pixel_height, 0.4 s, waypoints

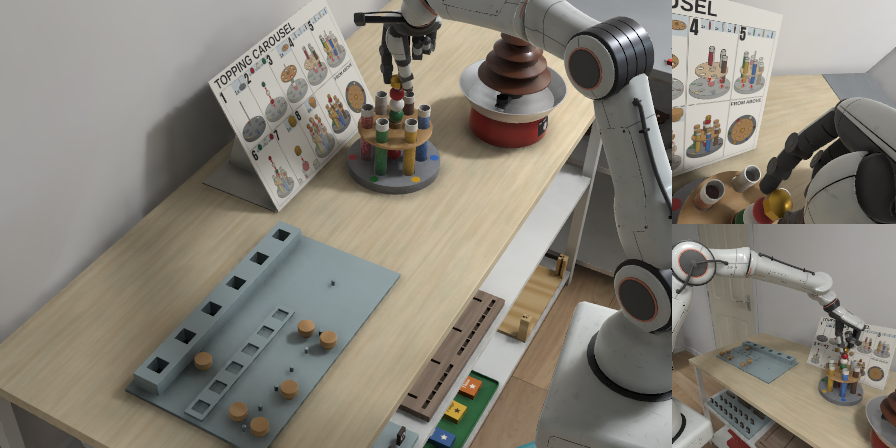R 128 1070 1679, 1 100 -1, -8 1 100, 0, tips 3 52 177, 39 81 178, 9 63 99, -14 59 88, -31 58 80. Base. Camera 1290, 0 66 76, 100 0 0

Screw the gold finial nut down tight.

R397078220t514506499i492492497m500500500l500500500 B500500500
